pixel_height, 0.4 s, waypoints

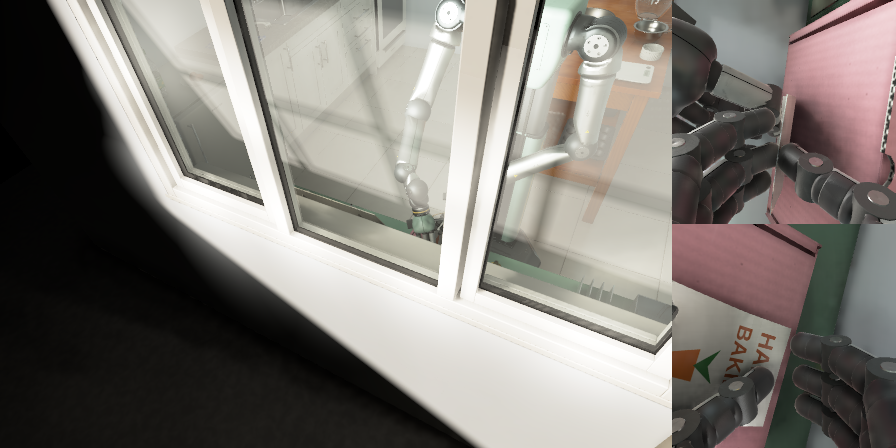R 200 1262 1022, 15 86 -49, -16 -46 -87, 11, tips 0 -16 145, 23 13 146, 0 13 146, -23 14 147. L 255 1249 1099, -74 36 -57, 16 92 36, 0, tips 0 5 142, 23 -15 146, 0 -9 145, -23 -15 146. Base. Camera 1365, -8 72 69, 99 11 0

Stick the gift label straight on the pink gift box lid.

R428252097500500500501t500500499i500500500m500500500r500499500 L440231116500500500500t500493497i500501500m500510495r500501500 B500501500
